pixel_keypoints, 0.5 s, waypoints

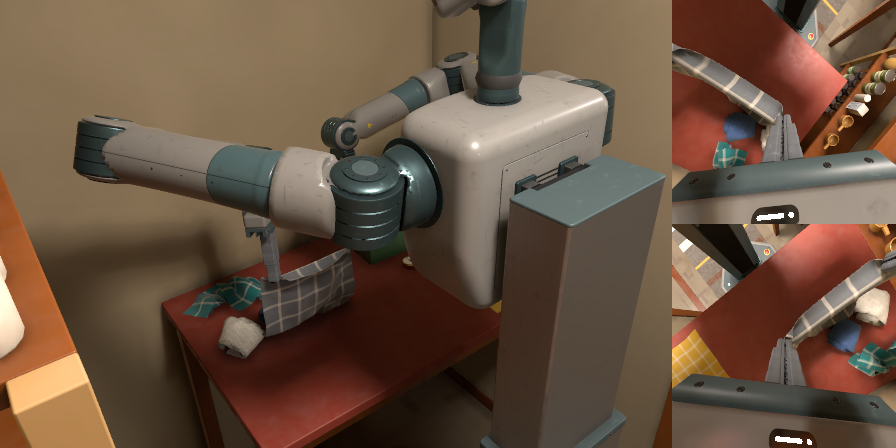R 38 37 1422, 11 93 35, -97 3 22, 2. L -138 114 1316, 10 93 36, -21 37 -91, 2. Base. Camera 980, -7 -86 -50

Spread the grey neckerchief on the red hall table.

R525498491534568491527569489 L447552491453629491455623487 B500500500
